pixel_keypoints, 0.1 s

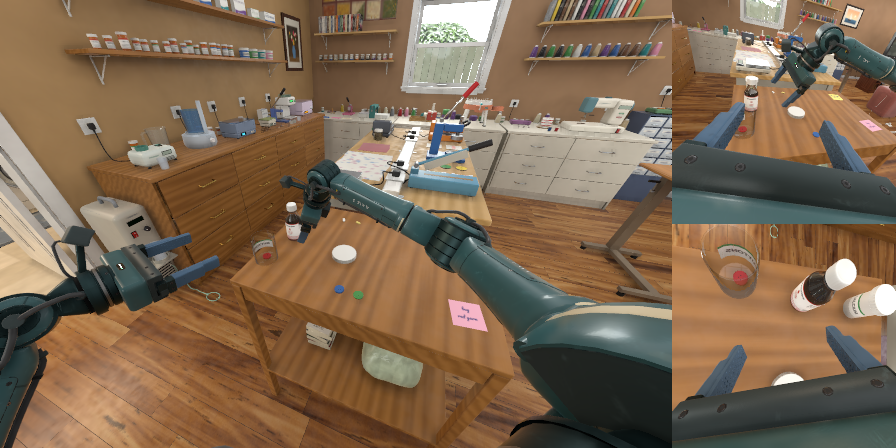R -91 0 686, -31 51 80, 13 -81 57, 100. L -264 51 437, 60 -32 73, 79 38 -48, 94. Camera 1310, 0 -83 -56

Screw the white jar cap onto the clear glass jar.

R493459526490526510483480514 L320584661399556663365527630
